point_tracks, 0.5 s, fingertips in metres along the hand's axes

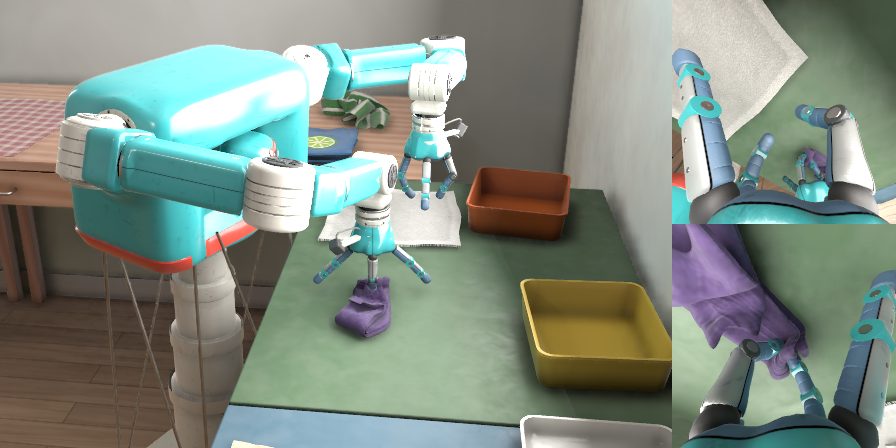R 64 109 1522, 1 91 42, 2 -42 91, 6, tips 0 -9 123, 96 0 108, 0 10 124, -96 0 108. L 171 -60 1631, 1 91 40, 99 4 -11, 38, tips 0 26 123, 94 0 110, 0 -26 123, -96 0 108. Base. Camera 1545, 0 -91 -42
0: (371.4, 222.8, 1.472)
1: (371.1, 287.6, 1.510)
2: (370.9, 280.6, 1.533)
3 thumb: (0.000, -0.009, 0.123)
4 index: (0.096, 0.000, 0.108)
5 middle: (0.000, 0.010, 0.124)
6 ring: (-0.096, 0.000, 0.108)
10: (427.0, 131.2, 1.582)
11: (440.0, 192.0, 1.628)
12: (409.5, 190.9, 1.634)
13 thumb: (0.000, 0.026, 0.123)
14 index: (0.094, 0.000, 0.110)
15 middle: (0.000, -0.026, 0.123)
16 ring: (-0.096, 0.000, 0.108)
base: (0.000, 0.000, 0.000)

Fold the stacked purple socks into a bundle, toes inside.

0: (371.4, 225.2, 1.470)
1: (370.4, 289.1, 1.512)
2: (370.2, 283.6, 1.530)
3 thumb: (0.000, 0.022, 0.098)
4 index: (0.091, 0.000, 0.113)
5 middle: (0.000, -0.033, 0.080)
6 ring: (-0.091, 0.000, 0.112)
10: (427.3, 131.3, 1.582)
11: (440.3, 192.1, 1.628)
12: (409.8, 191.0, 1.634)
14 index: (0.096, 0.000, 0.109)
16 ring: (-0.095, 0.000, 0.109)
